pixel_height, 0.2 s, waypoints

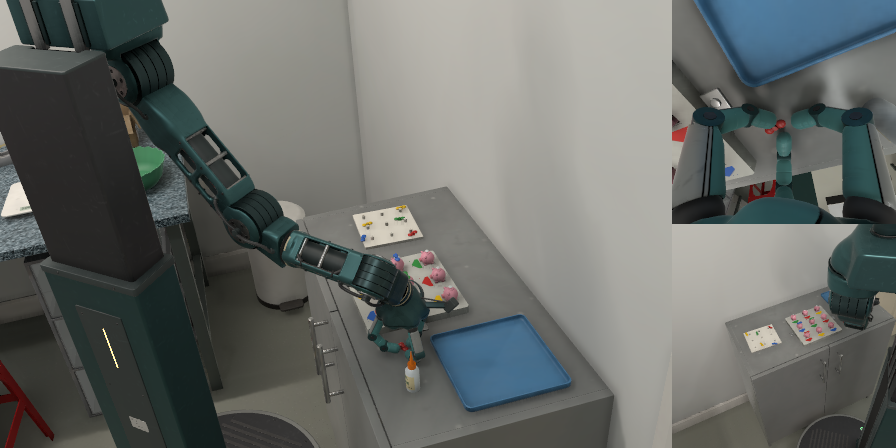R 35 945 1008, 0 100 0, -62 0 -78, 20, tips 0 -19 136, 15 9 136, -16 9 136. Base. Camera 943, -6 53 84, 99 11 0

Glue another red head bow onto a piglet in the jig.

R404348007500504500501t500500500i500500500m500500500 B500500501
